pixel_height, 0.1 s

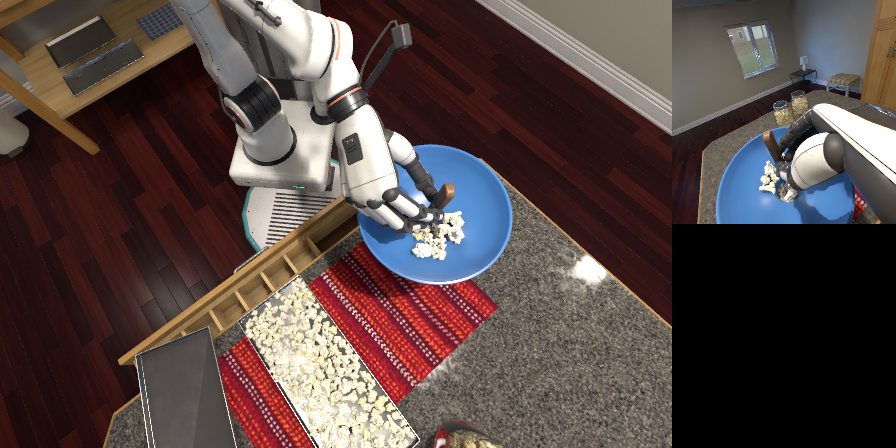R 124 518 233, 72 68 -16, -20 -3 -98, 12, tips 20 54 176, 30 89 180, 5 85 178, -18 78 173, -39 81 155. Camera 868, -6 93 35, 100 7 0

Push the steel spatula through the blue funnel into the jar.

R430201349499500500488t503524491i499480493m501489495l500500500
